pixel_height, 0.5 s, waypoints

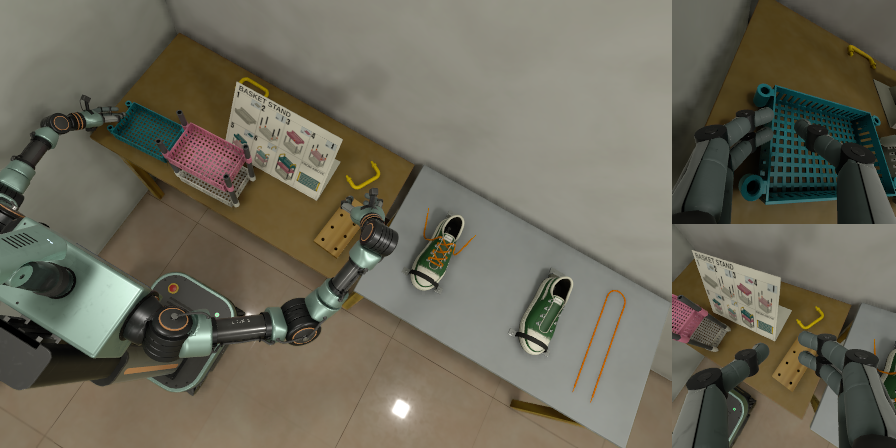R 177 1164 414, -8 74 67, 100 10 1, 30, tips 0 -24 145, 12 23 147, -12 23 147. L -669 1521 852, 54 62 57, 84 -36 -41, 21, tips 0 20 145, 12 -19 147, -12 -19 147. Base. Camera 1607, 9 96 28, 100 -9 0

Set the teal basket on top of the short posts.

R358199443500500500501t500500501i500500500m500500500 L123120031500500500501t500500500i500500500m500500500 B500500500
